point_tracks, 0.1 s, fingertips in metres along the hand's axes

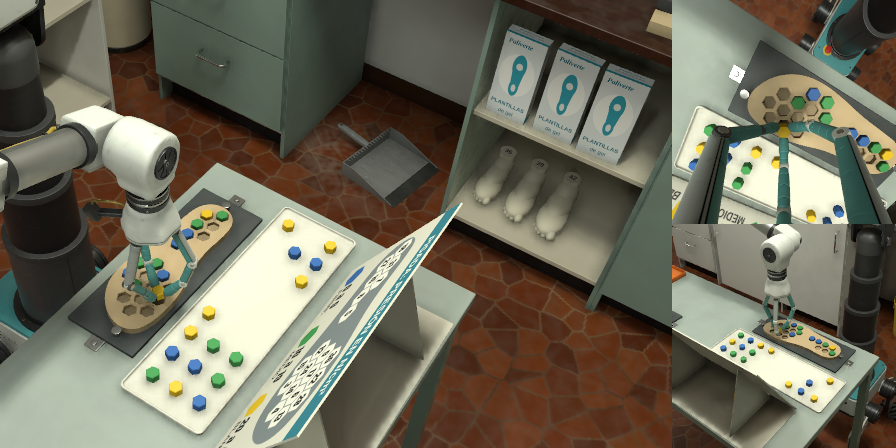R -280 102 1365, -9 67 73, 51 -60 61, 15, tips 0 -14 199, 12 7 199, -12 7 199. Camera 1143, 9 -67 -74
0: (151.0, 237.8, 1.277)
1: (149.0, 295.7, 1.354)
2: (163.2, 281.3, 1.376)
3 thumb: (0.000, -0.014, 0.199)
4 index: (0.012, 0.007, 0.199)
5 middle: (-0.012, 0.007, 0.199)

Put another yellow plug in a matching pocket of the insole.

0: (151.9, 240.1, 1.280)
1: (152.8, 294.6, 1.362)
2: (161.0, 286.3, 1.374)
3 thumb: (0.000, -0.009, 0.196)
4 index: (0.003, 0.002, 0.196)
5 middle: (-0.003, 0.001, 0.196)
